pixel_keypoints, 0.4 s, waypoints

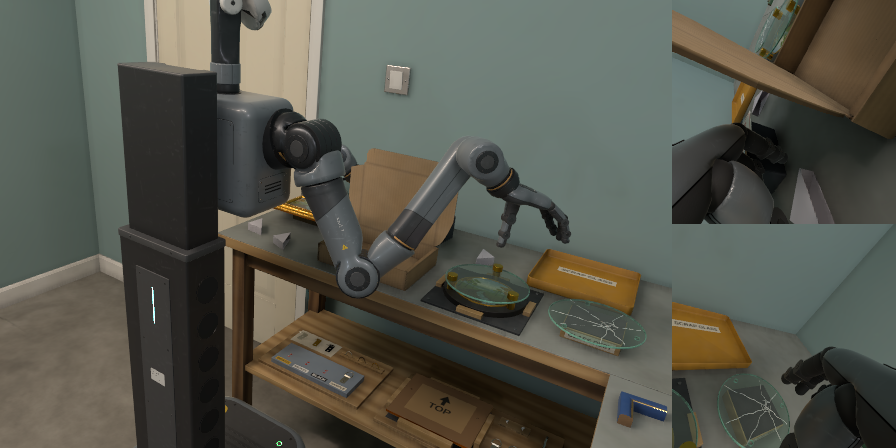R 404 27 1111, 14 91 38, 99 -17 4, 96, tips 17 -13 122, 29 106 123, 6 107 125, -18 107 121. L 124 -25 1649, 21 76 62, -81 -22 55, 66, tips 17 10 123, 29 -102 125, 6 -44 74, -13 -40 67. Base. Camera 622, 7 -93 -36

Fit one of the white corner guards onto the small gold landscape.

R691437500 L532455509528497507548505510t500501499i500500500m500500500r500500500 B500500500
